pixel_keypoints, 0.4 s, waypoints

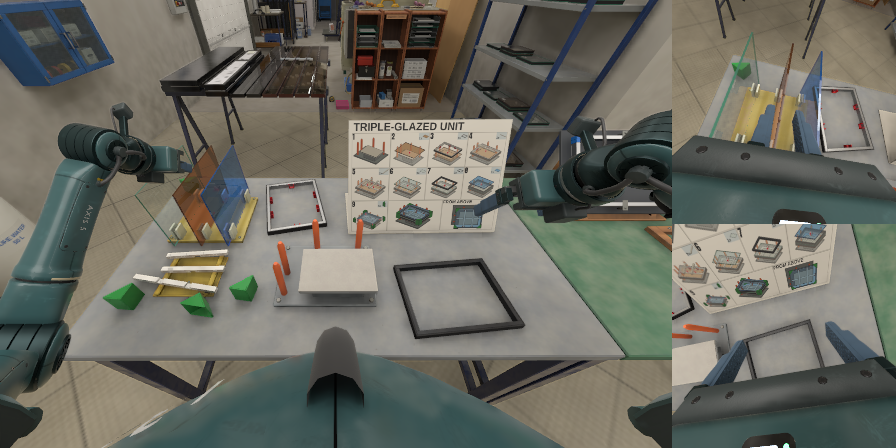R 328 -27 450, -1 23 97, 100 0 1, 110. L -378 -136 585, -1 -8 100, 100 0 1, 26. Base. Head 0 45. Camera 548, 0 -71 -71

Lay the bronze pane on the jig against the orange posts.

R736440500 L318410572361423558342422557 B500500500
